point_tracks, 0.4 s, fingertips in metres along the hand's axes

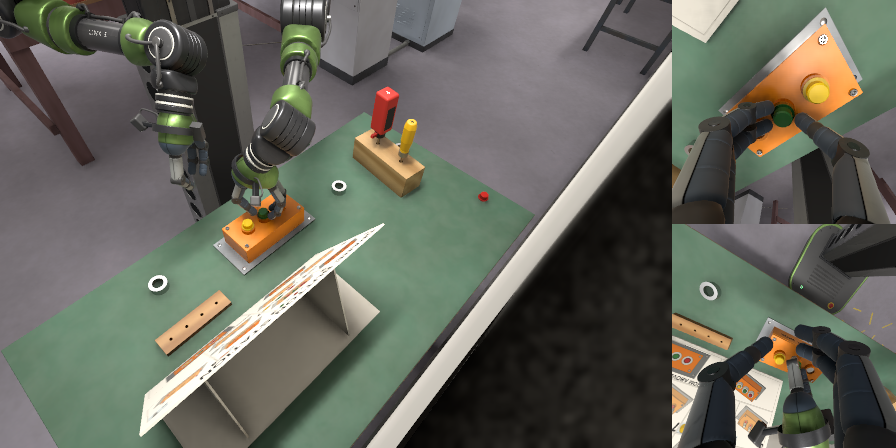R -283 -95 774, -6 61 79, 14 -78 61, 24, tips 0 -21 145, 12 20 147, -12 20 147. L -162 -31 858, -3 60 80, -100 1 -5, 23, tips 0 21 146, 12 -19 147, -12 -20 147. Base. Camera 1604, 6 -61 -79
0: (175.9, 126.4, 0.679)
1: (188.0, 183.0, 0.761)
2: (196.0, 167.4, 0.787)
3 thumb: (0.000, -0.021, 0.145)
4 index: (0.012, 0.020, 0.147)
5 middle: (-0.012, 0.020, 0.147)
10: (254.0, 169.9, 0.762)
11: (251.4, 208.9, 0.857)
12: (271.2, 208.7, 0.859)
13 thumb: (0.000, 0.021, 0.146)
14 index: (0.012, -0.019, 0.147)
15 middle: (-0.012, -0.020, 0.147)
base: (0.000, 0.000, 0.000)

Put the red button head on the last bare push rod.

0: (175.9, 126.4, 0.679)
1: (188.0, 183.0, 0.761)
2: (196.1, 167.3, 0.788)
3 thumb: (0.000, -0.020, 0.145)
4 index: (0.012, 0.019, 0.147)
5 middle: (-0.012, 0.021, 0.147)
10: (254.3, 163.0, 0.748)
11: (249.9, 203.6, 0.842)
12: (273.4, 203.3, 0.844)
13 thumb: (0.000, 0.025, 0.146)
14 index: (0.012, -0.023, 0.147)
15 middle: (-0.012, -0.024, 0.147)
